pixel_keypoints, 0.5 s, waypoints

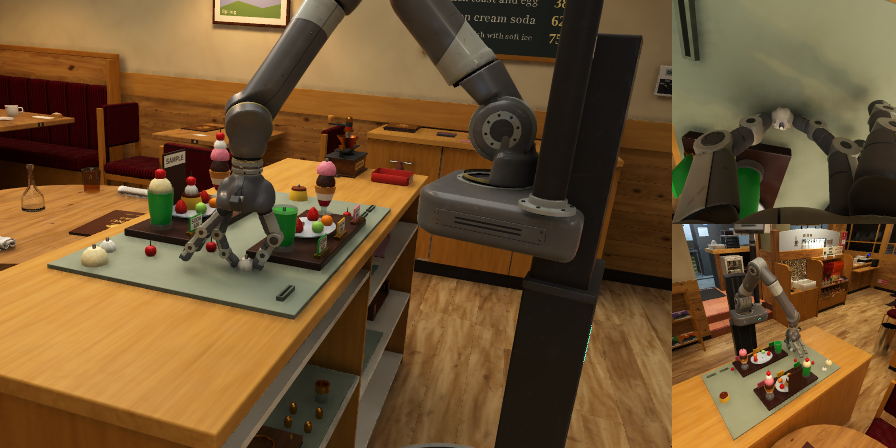R -184 68 1151, -7 96 29, -99 -10 10, 27, tips 0 -29 176, 30 113 166, 0 22 177, -30 112 167. Base. Camera 444, 7 -96 -29

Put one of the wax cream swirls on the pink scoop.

R419397501424486502409484501t500507498i500485509m500492497r500485509 B500500500
